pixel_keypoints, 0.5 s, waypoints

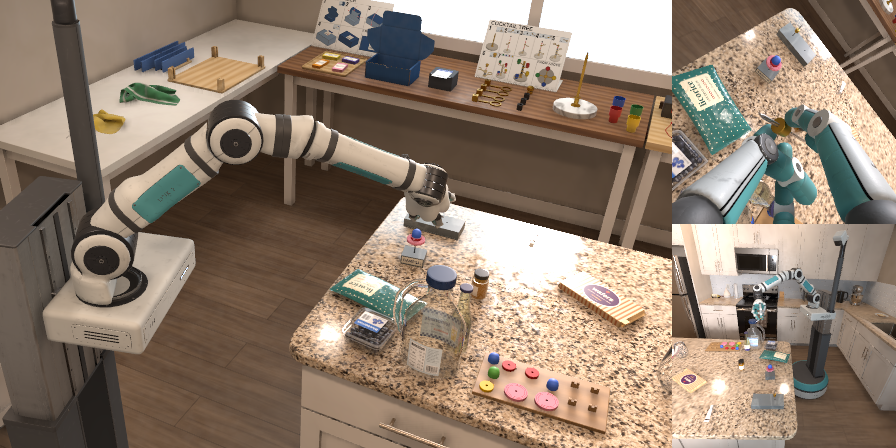R 215 -42 1715, 11 16 98, 90 40 -16, 39, tips 0 28 99, 15 -5 149, 18 24 147, -14 20 147, -14 -6 149. Base. Camera 1204, 4 -85 -52

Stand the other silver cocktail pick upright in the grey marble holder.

R589458501578466500599479501t500500499i498500498m500500500r500500500l503500499 B529626498
